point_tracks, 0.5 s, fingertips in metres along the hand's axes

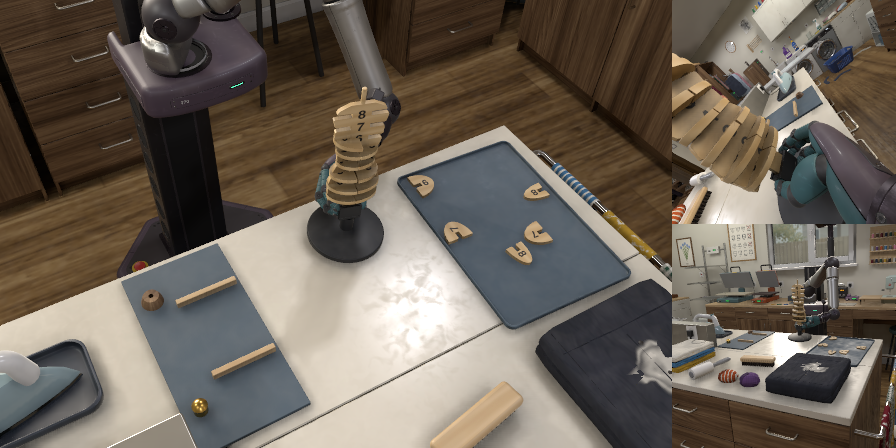R 25 -38 1338, 21 88 -43, -98 18 -10, 35, tips 7 23 123, 21 72 125, 3 75 126, -14 69 122, -27 70 110. Base. Camera 1950, 1 -66 -75
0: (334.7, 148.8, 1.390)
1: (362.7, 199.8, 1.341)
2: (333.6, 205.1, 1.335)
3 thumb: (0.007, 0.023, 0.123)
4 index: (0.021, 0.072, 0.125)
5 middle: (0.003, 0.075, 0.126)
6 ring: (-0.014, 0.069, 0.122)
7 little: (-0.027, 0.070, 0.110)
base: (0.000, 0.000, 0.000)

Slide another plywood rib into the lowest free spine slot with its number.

0: (320.8, 156.1, 1.372)
1: (354.6, 204.9, 1.328)
2: (334.3, 211.6, 1.319)
3 thumb: (0.019, 0.061, 0.109)
4 index: (0.020, 0.049, 0.118)
5 middle: (0.005, 0.061, 0.121)
6 ring: (-0.013, 0.063, 0.121)
